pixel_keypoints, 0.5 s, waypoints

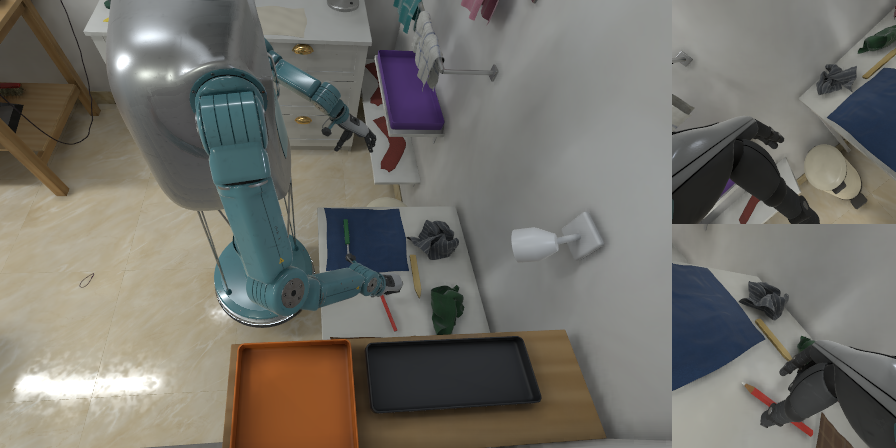R 147 208 1078, -8 50 86, 97 -16 19, 33, tips 14 14 128, 20 87 129, 6 38 91. L 62 -257 1188, -7 51 86, -100 2 -10, 96, tips 15 12 123, 21 -106 124, 4 -106 125. Base. Camera 1079, 8 -51 -86

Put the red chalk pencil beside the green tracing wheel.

R555577500532603497560594504t502474496i496519495m500506484 Lm500500500 B500500500
